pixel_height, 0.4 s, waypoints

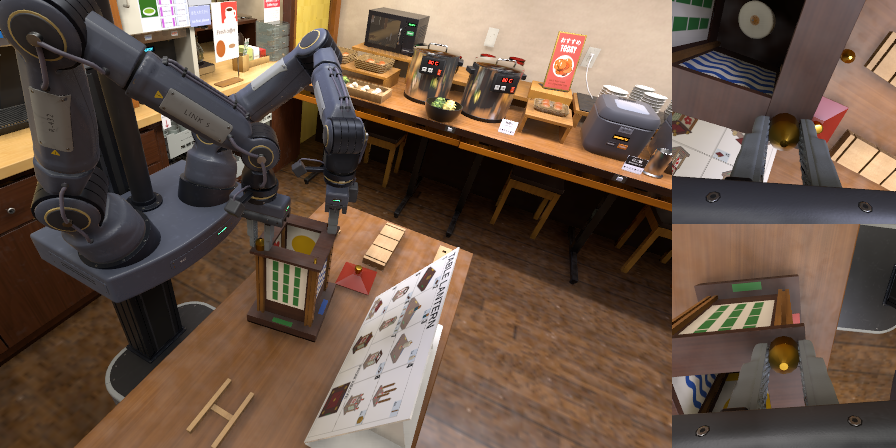R -103 521 589, 0 100 0, -96 0 27, 23. L 51 522 673, 0 100 0, 2 0 100, 23. Base. Camera 772, 7 61 79, 99 -11 0

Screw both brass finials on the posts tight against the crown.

R260241251500501500513 L331224249500501500513 B500500500
